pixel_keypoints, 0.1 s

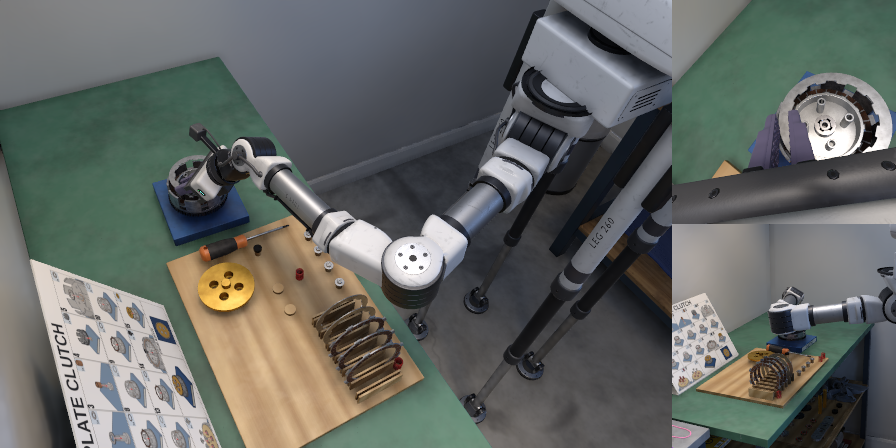R -316 -79 1081, -75 20 63, 32 -73 61, 12. Base. Camera 933, 7 -62 -78

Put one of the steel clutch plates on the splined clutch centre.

R383420501347447504351437497 B500500500
